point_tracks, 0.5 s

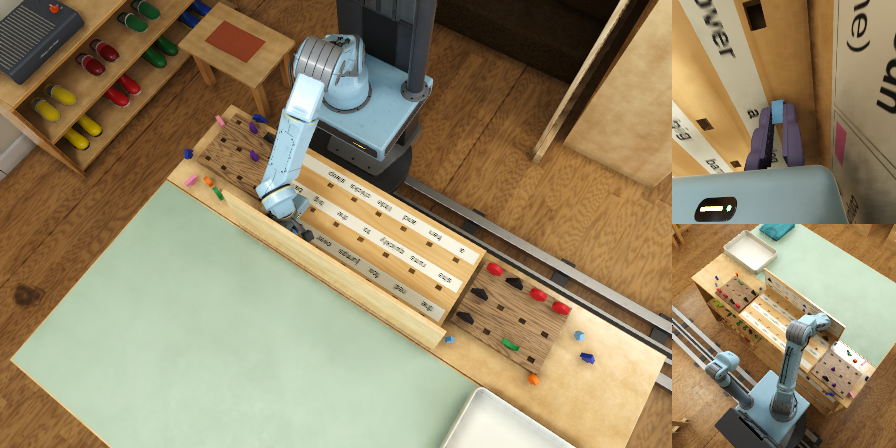R -122 24 1424, 13 54 83, -56 73 -38, 11. Base. Camera 1342, -6 -37 -93
0: (281.7, 207.5, 1.324)
1: (294.3, 227.7, 1.430)
2: (287.6, 235.9, 1.418)
base: (0.000, 0.000, 0.000)

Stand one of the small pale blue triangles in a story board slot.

0: (281.6, 208.0, 1.326)
1: (293.1, 229.5, 1.430)
2: (288.8, 234.8, 1.423)
